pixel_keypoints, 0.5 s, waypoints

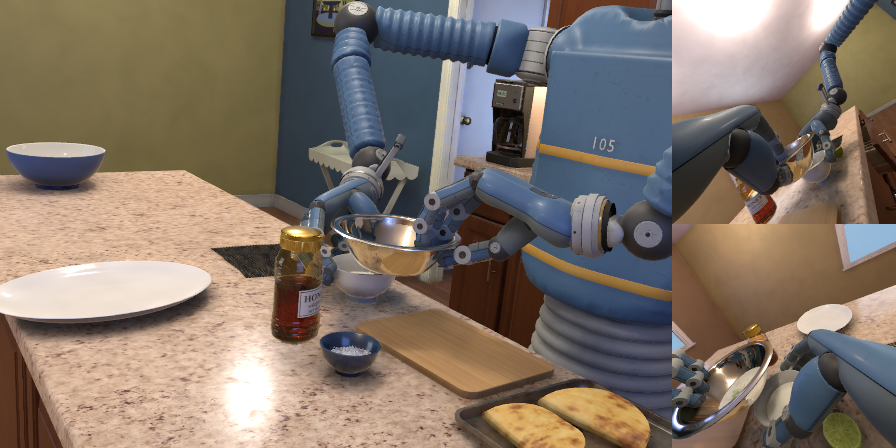R 39 73 1291, 31 75 -59, -90 4 -43, 112, tips 26 -2 198, 42 138 200, 11 134 199, -19 69 90. L 172 37 1161, -69 54 48, 51 83 -21, 0, tips 26 -59 197, 35 -83 199, 7 -84 199, -22 -96 193. Camera 1352, 7 -97 -24

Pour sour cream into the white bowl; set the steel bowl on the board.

R500485500549557498491563503t499510501i500496500m500494499r500500500 L666470501609539501602523501t500476492i500519492m501506497r501504499
